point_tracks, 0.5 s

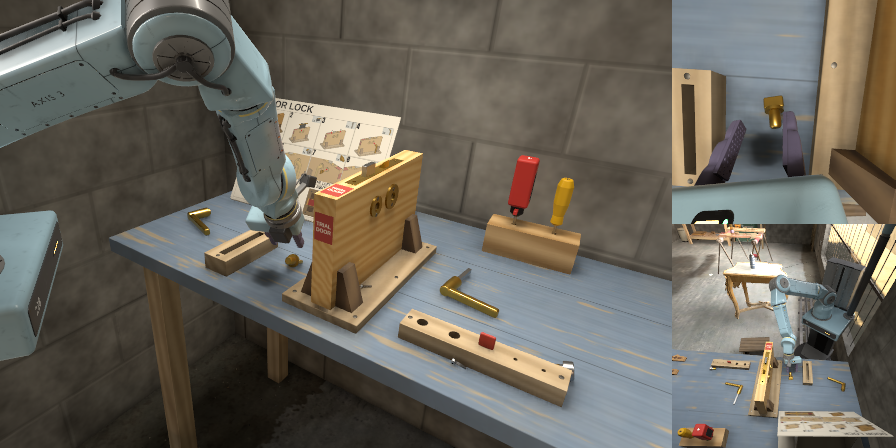R -78 35 909, 20 57 80, 95 9 -30, 45. Base. Camera 486, 5 -91 -42
0: (278.3, 204.0, 0.814)
1: (281.2, 238.5, 0.919)
2: (311.2, 242.0, 0.899)
base: (0.000, 0.000, 0.000)

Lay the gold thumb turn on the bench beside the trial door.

0: (286.6, 204.9, 0.828)
1: (283.9, 240.3, 0.931)
2: (313.2, 246.9, 0.911)
